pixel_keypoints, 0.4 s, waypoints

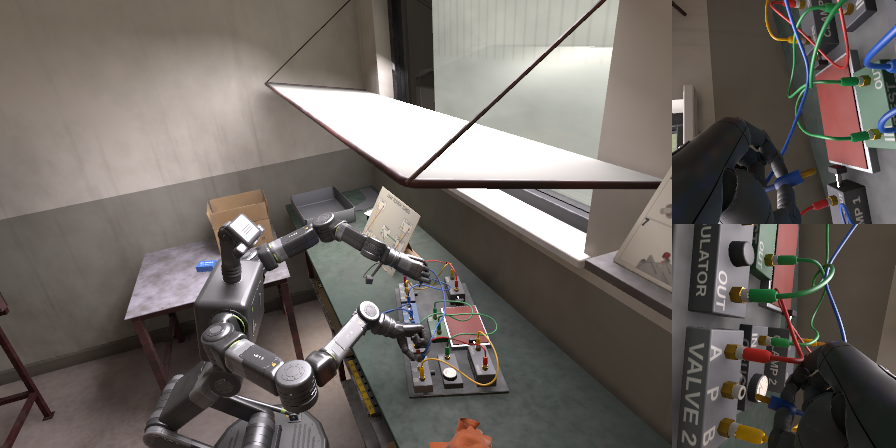R 267 401 1249, 53 81 -27, 79 -35 50, 1, tips 17 35 106, 18 57 109, 7 45 62, -10 43 56, -22 42 51. L 312 192 1471, 65 34 68, -63 -26 74, 1, tips 18 -34 106, 19 -56 108, 6 -45 63, -10 -44 55, -22 -42 50. Base. Camera 1025, -13 -90 -42

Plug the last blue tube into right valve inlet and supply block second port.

R564649505585703507588699503t502513494i503487492m500500501r500500500l500500500 L569566500586579497588580502t502491495i501509495m500500500r500501501l501500501 B500500500
